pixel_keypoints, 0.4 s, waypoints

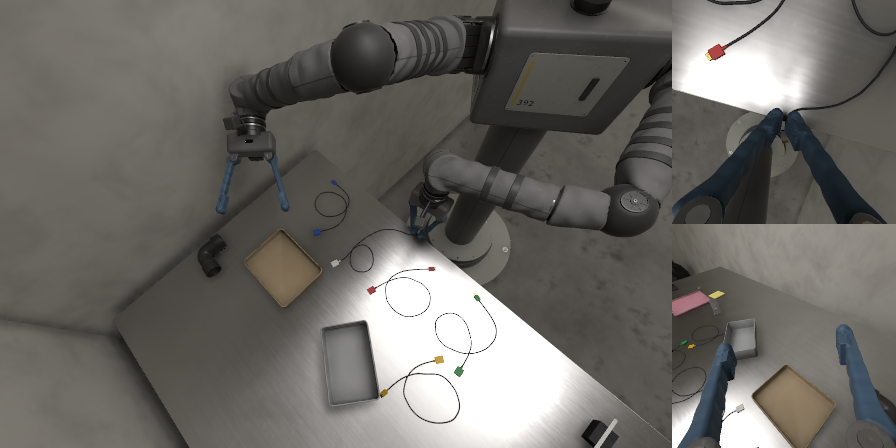R -180 -36 741, 4 100 -9, -100 4 1, 124. L 235 21 971, -3 57 82, -78 -53 34, 5. Camera 928, -11 -41 -90

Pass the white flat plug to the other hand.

R416393500 L594464488575494498593508488
